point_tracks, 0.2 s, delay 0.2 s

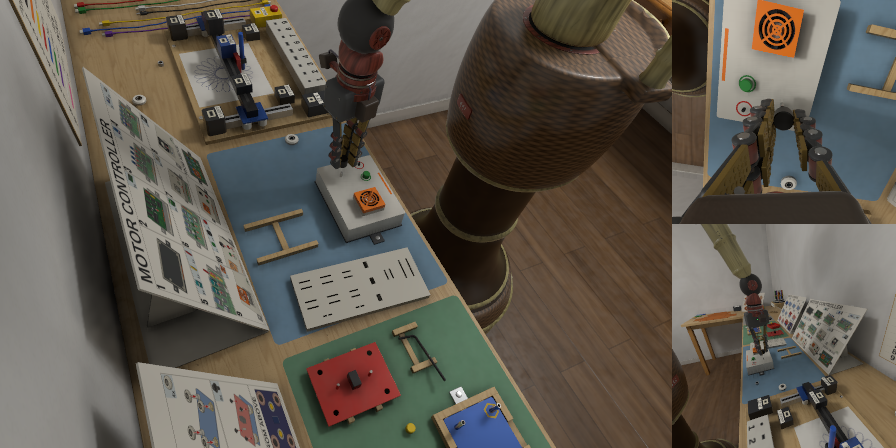R 13 -132 901, -11 58 81, -79 44 -42, 19. Base. Camera 755, 10 -58 -81
0: (350.2, 106.6, 0.804)
1: (349.6, 151.0, 0.910)
2: (333.7, 158.7, 0.893)
base: (0.000, 0.000, 0.000)

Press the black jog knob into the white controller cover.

0: (351.1, 114.2, 0.815)
1: (349.0, 158.2, 0.918)
2: (337.1, 164.2, 0.906)
